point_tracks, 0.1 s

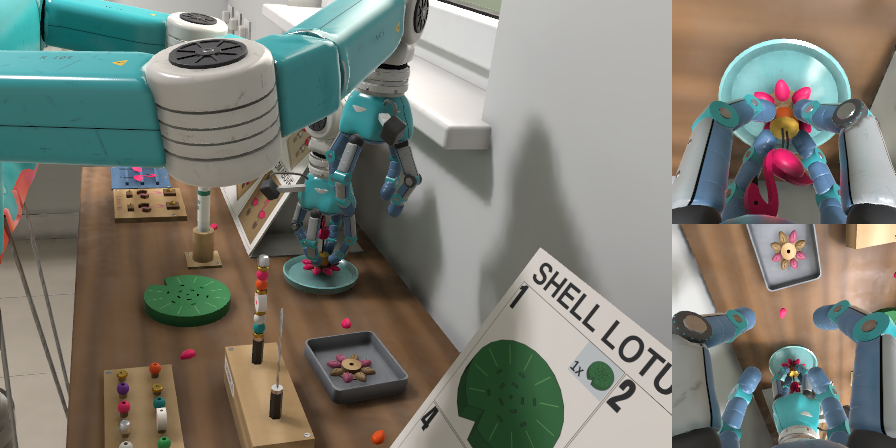R 37 -31 838, -9 92 39, -78 -31 54, 59, tips 0 -36 123, 37 0 123, 0 37 123, -37 0 123. L -20 43 1071, -8 92 39, -91 -23 34, 22, tips 0 19 123, 18 0 123, 0 -17 123, -18 0 123. Base. Camera 507, 9 -92 -39
0: (378.5, 95.2, 0.791)
1: (395.4, 206.8, 0.817)
2: (340.3, 187.2, 0.860)
3: (0.000, -0.036, 0.123)
4: (0.037, 0.000, 0.123)
5: (0.000, 0.037, 0.123)
6: (-0.037, 0.000, 0.123)
10: (327.7, 176.1, 1.024)
11: (308.6, 248.7, 1.078)
12: (334.5, 255.5, 1.064)
13: (0.000, 0.019, 0.123)
14: (0.018, 0.000, 0.123)
15: (0.000, -0.017, 0.123)
16: (-0.018, 0.000, 0.123)
base: (0.000, 0.000, 0.000)

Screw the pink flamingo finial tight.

0: (378.5, 95.2, 0.791)
1: (395.3, 206.8, 0.817)
2: (340.3, 187.3, 0.860)
10: (327.6, 176.5, 1.025)
11: (305.3, 251.3, 1.070)
12: (337.3, 253.3, 1.073)
13: (0.000, 0.021, 0.123)
14: (0.020, 0.000, 0.123)
15: (0.000, -0.021, 0.123)
16: (-0.021, 0.000, 0.123)
